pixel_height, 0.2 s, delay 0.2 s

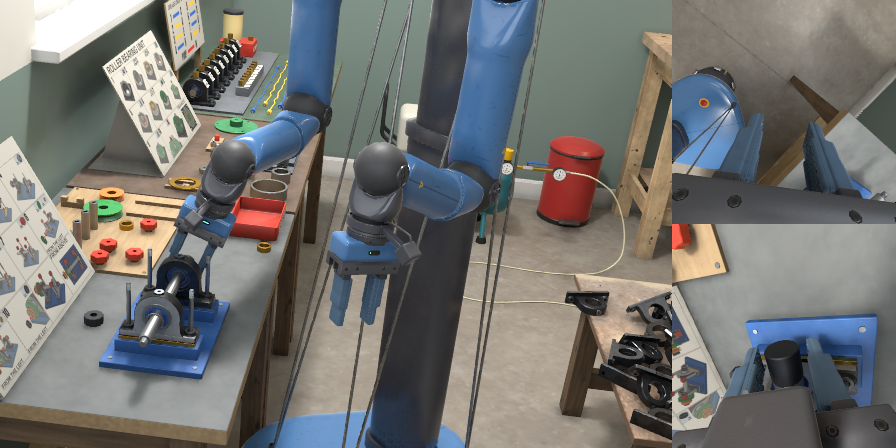R -204 756 1441, -34 94 3, 94 34 -8, 44. L 85 653 1132, -8 99 -11, -90 -12 -42, 40. Base. Camera 832, 4 41 91, 100 -9 0

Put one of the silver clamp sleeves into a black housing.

R188255092500501500500 L352313179 B500500500
